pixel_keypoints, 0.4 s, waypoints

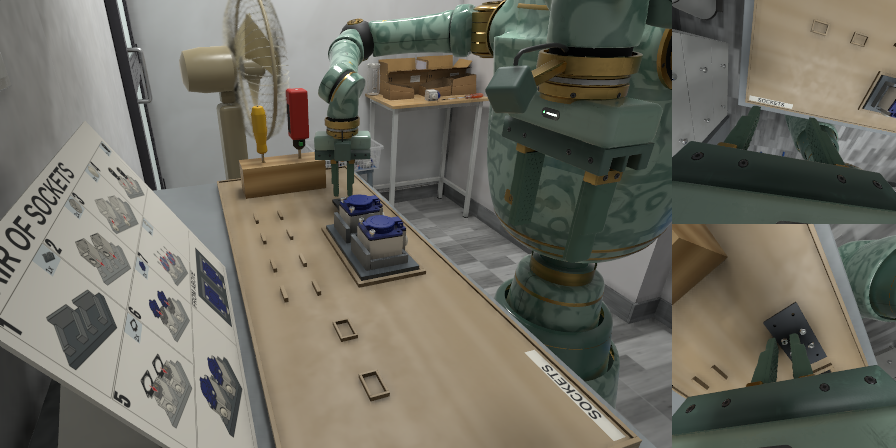R 15 -72 925, 2 90 44, 100 -1 -2, 17. L 194 4 401, 1 89 46, -31 -43 85, 62. Base. Camera 1236, -2 -90 -44

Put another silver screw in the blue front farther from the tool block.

R505375506 L740305500
